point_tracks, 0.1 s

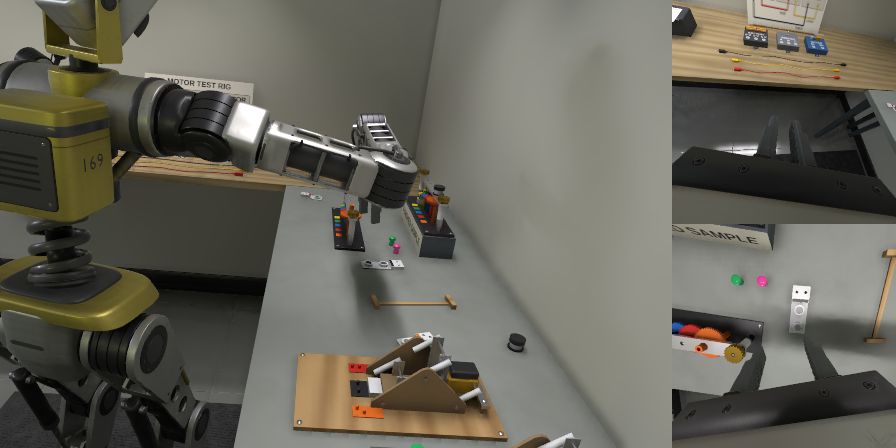R 80 -26 1182, 0 91 42, 39 39 -83, 54. L -667 -300 1318, 8 30 95, 98 16 -14, 17. Base. Camera 535, 10 -92 -37
0: (369.7, 164.4, 1.132)
1: (361.6, 206.8, 1.213)
2: (375.4, 218.2, 1.152)
10: (57.4, 85.5, 1.204)
11: (91.4, 111.6, 1.316)
12: (79.0, 109.8, 1.321)
base: (0.000, 0.000, 0.000)

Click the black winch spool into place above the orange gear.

0: (376.2, 169.8, 1.081)
1: (370.4, 213.0, 1.165)
2: (386.3, 224.9, 1.105)
10: (57.3, 85.6, 1.204)
11: (91.4, 111.7, 1.316)
12: (78.9, 109.9, 1.321)
